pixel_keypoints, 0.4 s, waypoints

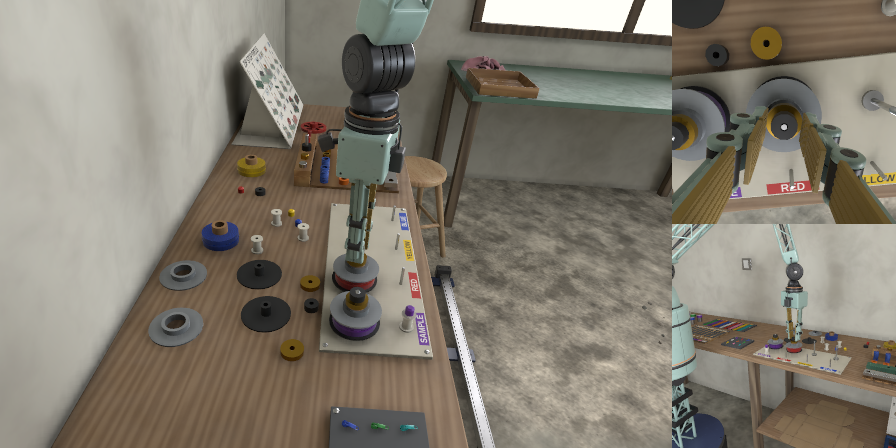R 43 38 877, -6 84 54, 28 -51 82, 37. Base. Camera 610, 6 -84 -55

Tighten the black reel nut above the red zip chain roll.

R527446500528540502515516499
